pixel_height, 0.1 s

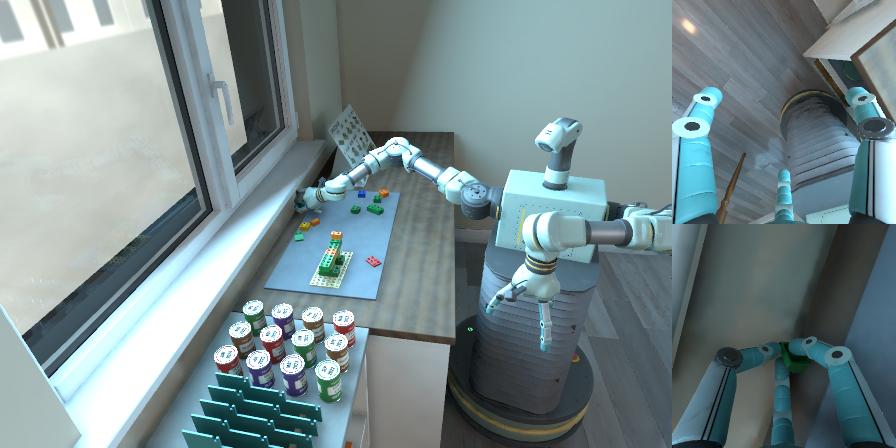R -214 812 1536, -70 49 53, 40 87 -27, 12, tips 0 -13 145, 15 7 146, -12 4 145. L 396 712 712, 0 100 0, -90 0 45, 142, tips 0 82 147, 71 -41 147, -71 -41 147. Base. Camera 841, -4 51 86, 100 7 0

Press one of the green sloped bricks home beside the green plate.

R298203031500500500488t500505498i490495495m507502498 L527318130 B500500500
